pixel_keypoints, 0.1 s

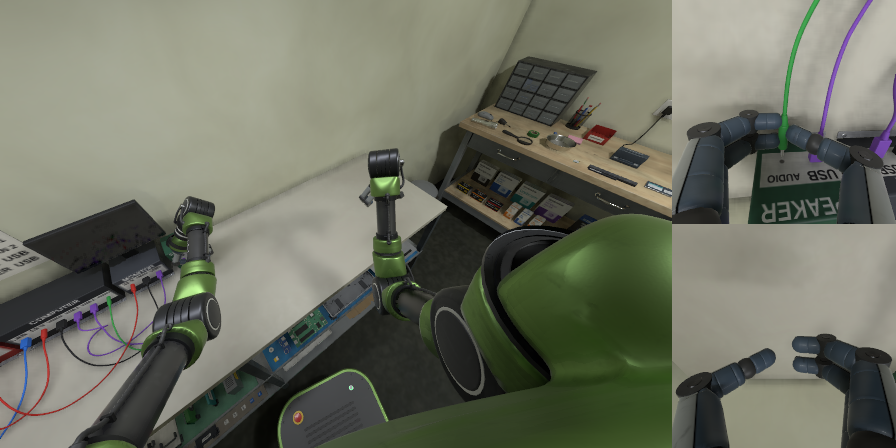R 122 -89 797, -22 46 86, -68 56 -47, 16, tips 0 -17 130, 12 16 130, -12 16 130. L -503 140 817, -9 69 71, -80 37 -46, 4, tips 0 10 128, 12 -10 130, -12 -10 130. Base. Head -24 50. Camera 1601, 0 -64 -77

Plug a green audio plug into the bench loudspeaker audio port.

R547429500535458497531464503t500500500i500501500m500500500 L350522504360555506364552500t500493496i500507497m500506497 B500500500
